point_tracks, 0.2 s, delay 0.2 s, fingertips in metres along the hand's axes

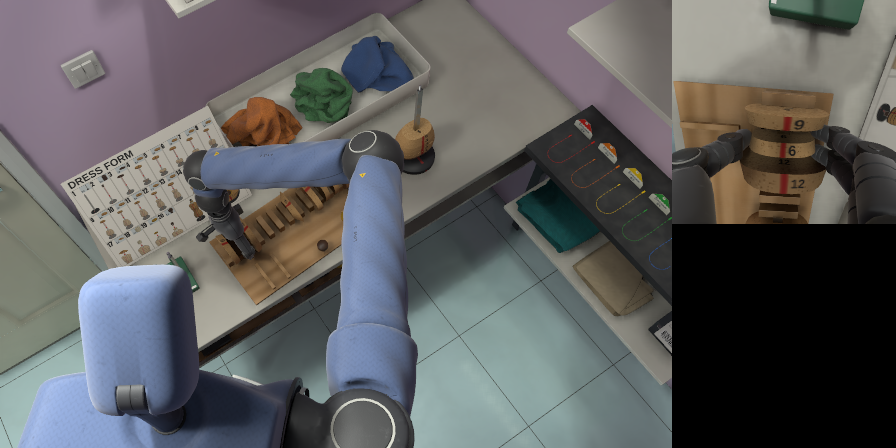R -266 44 1806, 10 41 91, -62 -69 38, 75, tips 0 -53 177, 15 43 178, -15 47 178. Base. Camera 1668, -5 -45 -89
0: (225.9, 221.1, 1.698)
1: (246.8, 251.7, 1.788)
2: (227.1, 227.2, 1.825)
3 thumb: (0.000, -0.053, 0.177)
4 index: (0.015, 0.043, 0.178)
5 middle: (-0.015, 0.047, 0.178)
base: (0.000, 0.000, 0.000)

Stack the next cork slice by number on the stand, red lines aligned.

0: (223.6, 204.8, 1.628)
1: (241.1, 235.9, 1.723)
2: (224.7, 213.6, 1.751)
3 thumb: (0.000, -0.047, 0.176)
4 index: (0.015, 0.039, 0.177)
5 middle: (-0.015, 0.040, 0.178)
